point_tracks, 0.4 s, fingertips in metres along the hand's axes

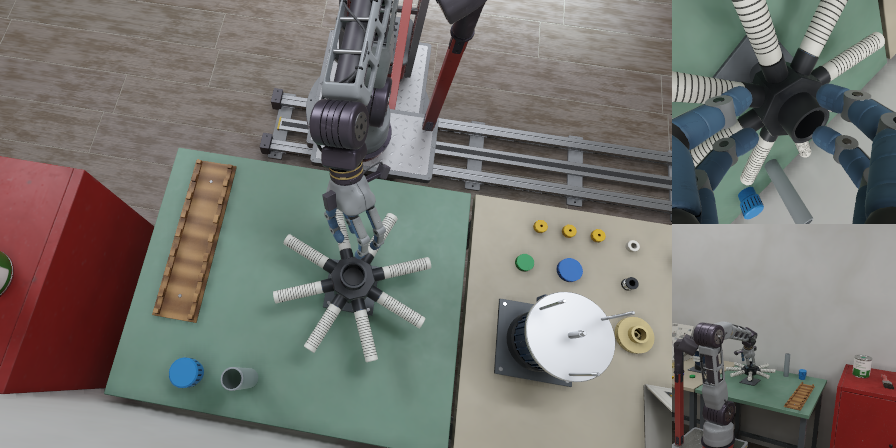R 40 30 920, 14 76 63, 58 46 -67, 47, tips 18 -31 146, 18 32 146, -18 31 146, -18 -29 146. Base. Camera 1804, 0 -30 -95
0: (348.2, 188.8, 0.845)
1: (345.2, 230.6, 0.943)
2: (366.1, 246.9, 0.898)
3 thumb: (0.018, -0.031, 0.146)
4 index: (0.018, 0.032, 0.146)
5 middle: (-0.018, 0.031, 0.146)
6 ring: (-0.018, -0.029, 0.146)
base: (0.000, 0.000, 0.000)

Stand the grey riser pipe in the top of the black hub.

0: (326.7, 208.6, 0.813)
1: (319.0, 259.7, 0.894)
2: (322.5, 279.8, 0.827)
3 thumb: (0.018, -0.034, 0.146)
4 index: (0.018, 0.035, 0.147)
5 middle: (-0.018, 0.035, 0.146)
6 ring: (-0.018, -0.034, 0.146)
